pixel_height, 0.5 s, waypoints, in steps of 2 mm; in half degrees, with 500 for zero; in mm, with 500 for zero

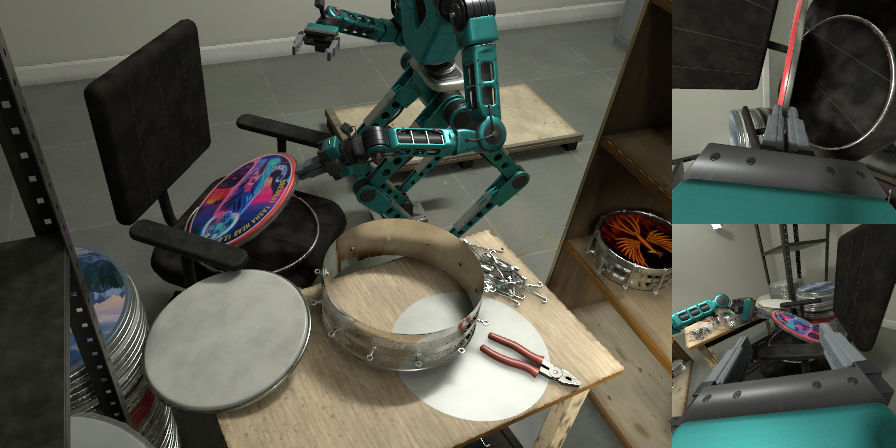R -45 849 1724, -25 7 -96, -97 -2 25, 94. L -59 969 1301, -86 51 8, 51 86 -2, 8. Camera 1628, 2 66 75, 100 -3 0

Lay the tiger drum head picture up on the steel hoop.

R311051390 L322211265502500541492
